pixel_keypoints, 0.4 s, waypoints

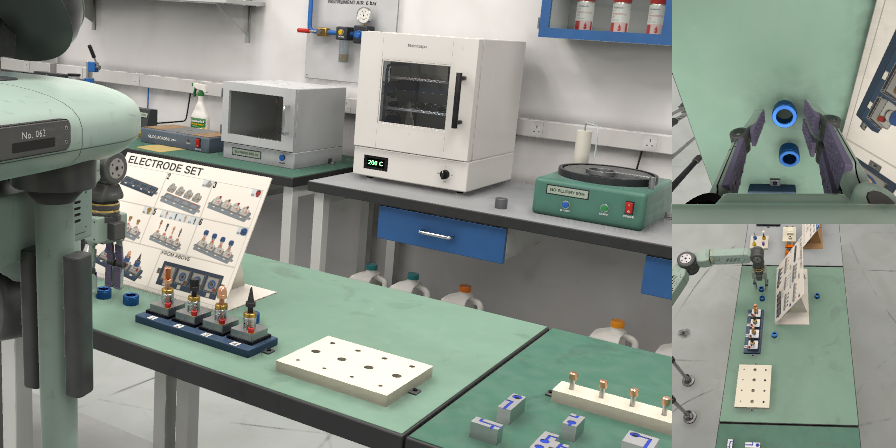R -486 122 1813, -6 97 21, 52 -15 84, 48. Base. Camera 584, 7 -97 -22

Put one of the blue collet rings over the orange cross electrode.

R269510501 B500500500
